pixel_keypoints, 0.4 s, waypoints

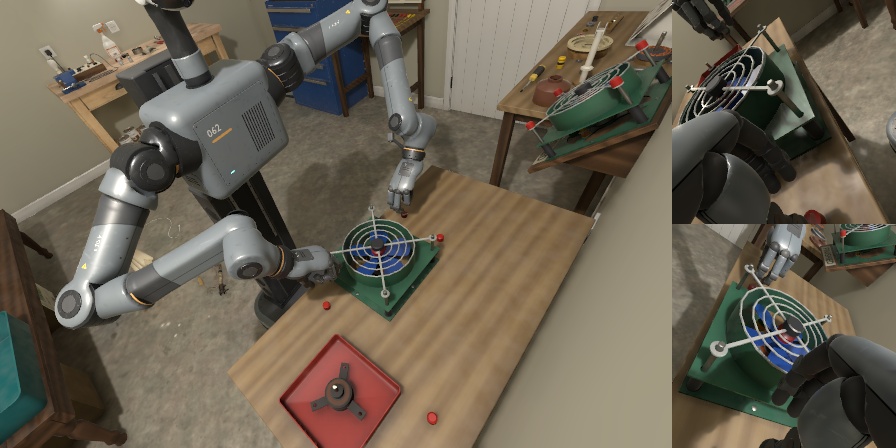R -38 127 717, 21 67 71, 86 -47 20, 30, tips 17 23 124, 26 70 125, 6 70 125, -13 40 67. L 197 -66 933, 21 67 71, 54 -69 49, 30, tips 16 -24 124, 26 -70 125, 6 -70 125, -13 -40 67. Base. Camera 731, -20 -66 -72

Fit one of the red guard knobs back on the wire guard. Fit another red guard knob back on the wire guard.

R469567557473619547491598555t500499500i500500500m500501500r500500500 L561420500568457503559476498t500500500i500500500m500500500r500500500 B500500500
